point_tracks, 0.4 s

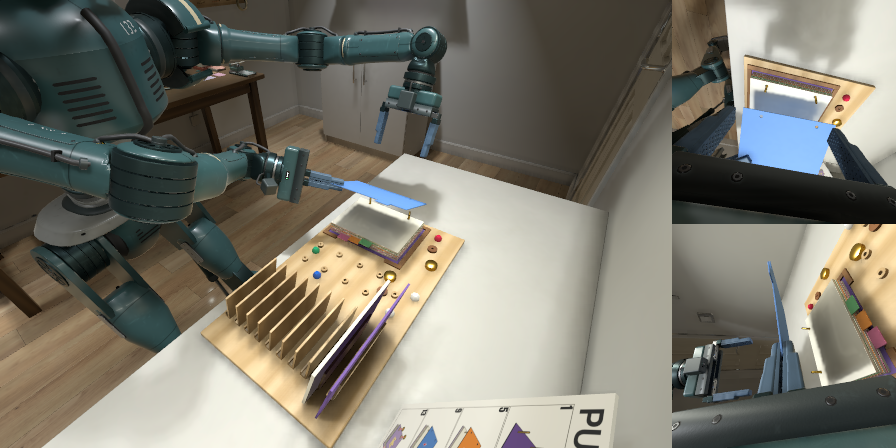R 4 -85 683, 97 21 9, -23 93 29, 1. L 151 -185 743, -21 91 36, 79 37 -48, 110. Base. Camera 522, -2 -77 -63
0: (281.6, 171.0, 0.672)
1: (337.9, 178.7, 0.680)
2: (335.6, 188.1, 0.687)
10: (415.3, 89.6, 0.700)
11: (425.6, 151.3, 0.712)
12: (376.0, 137.2, 0.774)
base: (0.000, 0.000, 0.000)

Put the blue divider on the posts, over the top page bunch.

0: (286.5, 197.2, 0.731)
1: (338.8, 198.0, 0.727)
2: (338.0, 205.8, 0.737)
10: (415.3, 89.5, 0.700)
11: (425.6, 151.2, 0.712)
12: (376.0, 137.0, 0.774)
